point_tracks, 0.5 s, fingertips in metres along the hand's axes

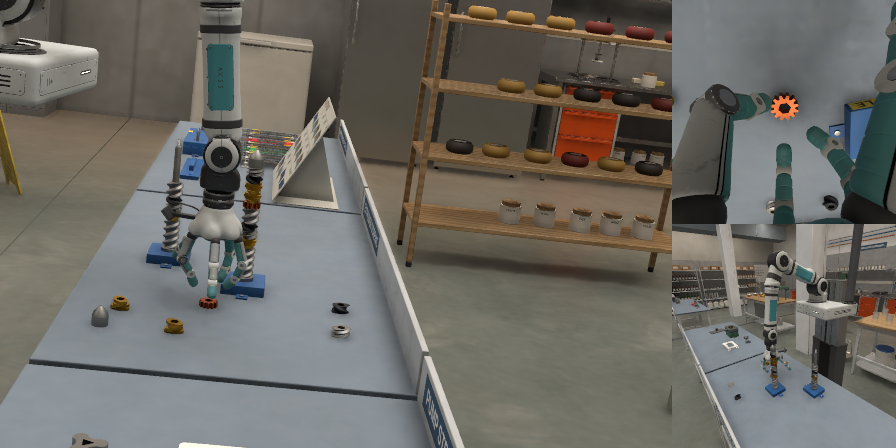R -245 107 1926, -13 96 25, 90 0 44, 50, tips 0 -33 147, 112 -36 129, 20 27 147, -20 27 146, -110 -35 132. Base. Camera 677, 13 -96 -25
0: (215.5, 219.0, 1.895)
1: (192.3, 278.5, 1.910)
2: (226.7, 277.6, 1.941)
3 thumb: (0.000, -0.033, 0.147)
4 index: (0.112, -0.036, 0.129)
5 middle: (0.020, 0.027, 0.147)
6 ring: (-0.020, 0.027, 0.146)
7 little: (-0.110, -0.035, 0.132)
base: (0.000, 0.000, 0.000)

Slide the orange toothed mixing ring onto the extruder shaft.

0: (214.6, 227.8, 1.900)
1: (192.8, 287.1, 1.916)
2: (224.7, 286.1, 1.945)
3 thumb: (0.000, -0.031, 0.147)
4 index: (0.113, -0.036, 0.129)
5 middle: (0.019, 0.026, 0.147)
6 ring: (-0.019, 0.026, 0.146)
7 little: (-0.113, -0.036, 0.129)
